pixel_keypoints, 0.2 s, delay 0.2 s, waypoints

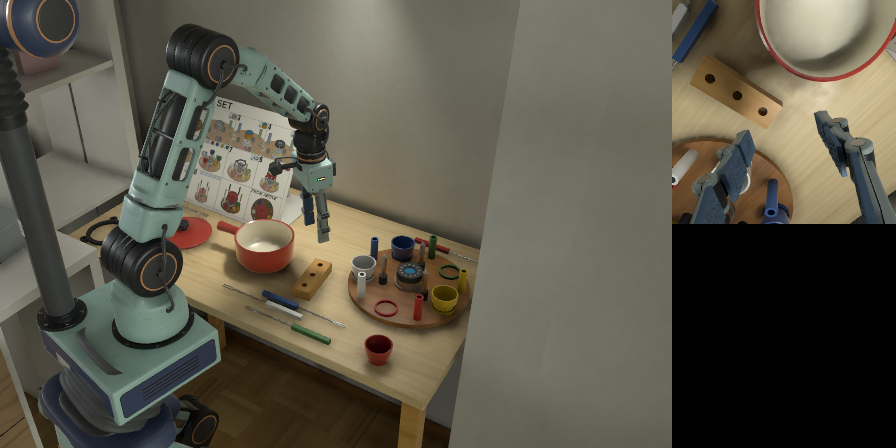R -47 4 1572, 4 82 57, -43 -51 75, 68. Base. Camera 997, 1 -83 -56

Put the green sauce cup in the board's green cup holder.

R437413522451492522434464523 B500500500
